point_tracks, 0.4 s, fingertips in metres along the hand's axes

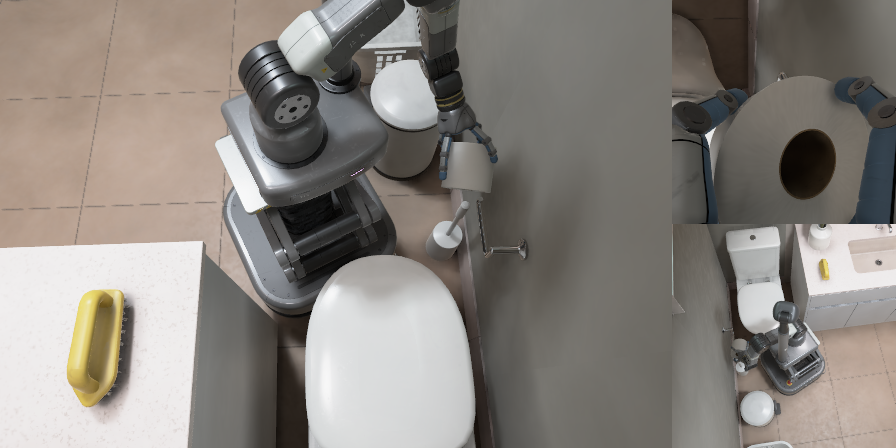R 293 -151 1046, 39 78 48, 63 16 -76, 96, tips 0 -44 125, 55 0 123, 0 66 122, -89 0 113. Camera 1096, -3 -34 -94
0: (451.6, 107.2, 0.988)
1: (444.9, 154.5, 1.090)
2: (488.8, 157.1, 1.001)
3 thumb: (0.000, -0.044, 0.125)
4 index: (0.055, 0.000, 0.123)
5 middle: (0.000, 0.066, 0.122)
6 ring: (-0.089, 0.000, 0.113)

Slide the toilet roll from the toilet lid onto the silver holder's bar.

0: (457.3, 104.6, 1.064)
1: (451.8, 154.1, 1.146)
2: (492.7, 147.9, 1.082)
3 thumb: (0.000, -0.029, 0.123)
4 index: (0.056, 0.000, 0.123)
5 middle: (0.000, 0.050, 0.125)
6 ring: (-0.089, 0.000, 0.114)
